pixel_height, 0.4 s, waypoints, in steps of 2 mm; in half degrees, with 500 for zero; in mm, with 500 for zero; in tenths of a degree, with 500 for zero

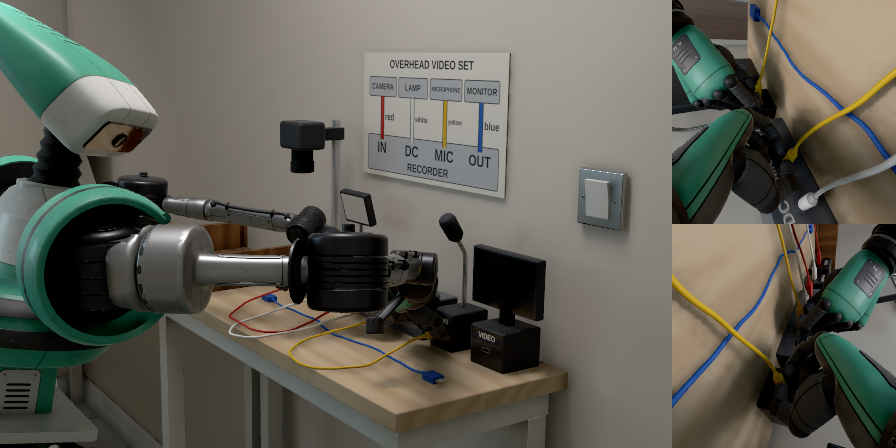R 172 462 1522, 60 72 36, -50 -2 87, 1, tips 19 35 107, 19 57 107, 7 45 62, -10 43 56, -22 42 51. L 100 460 1630, 51 71 49, -59 -13 79, 1, tips 20 -35 107, 20 -56 106, 6 -45 62, -10 -43 56, -22 -42 51. Base. Camera 1351, 0 18 98, 100 0 0

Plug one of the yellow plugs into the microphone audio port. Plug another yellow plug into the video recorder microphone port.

R439334443500500500499t500523483i505480486m500500500r501500500l500500501 L391314444500500500504t500504500i499497500m500500500r500500500l500500500
